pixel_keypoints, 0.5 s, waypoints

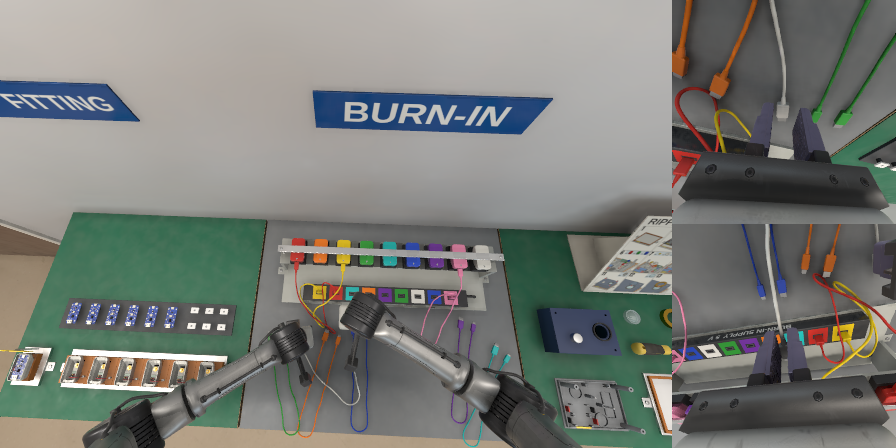R 55 250 752, 0 36 93, -100 -4 1, 11. L -110 326 836, -1 30 96, -99 14 -6, 26. Base. Head 0 69. Camera 940, 0 -36 -93

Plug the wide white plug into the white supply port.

R524637500524642500516641500 L458671531456668526470662528
